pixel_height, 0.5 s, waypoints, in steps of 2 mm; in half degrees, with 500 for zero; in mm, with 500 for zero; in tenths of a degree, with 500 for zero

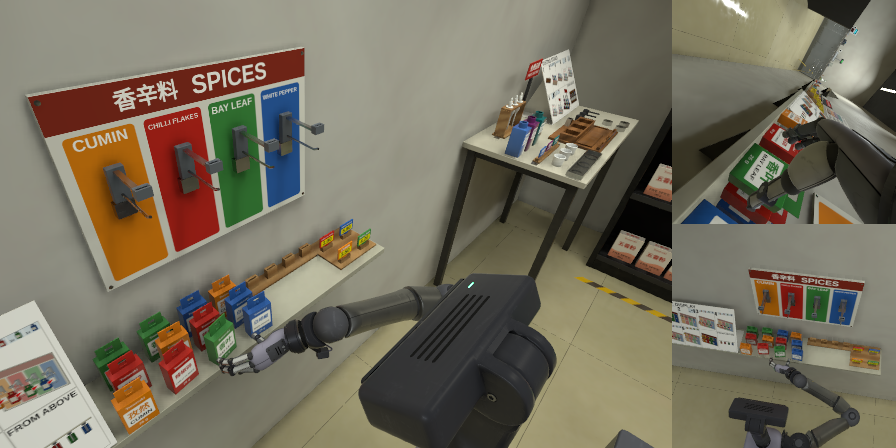R -165 698 507, -79 42 45, -50 0 -87, 80, tips 12 -7 104, 18 86 105, 4 86 105, -11 86 102. Base. Camera 1522, 3 58 81, 100 -4 0

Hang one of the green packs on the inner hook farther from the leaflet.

R226348403500500500481t500510500i500492500m499488500r500488500 B501500500
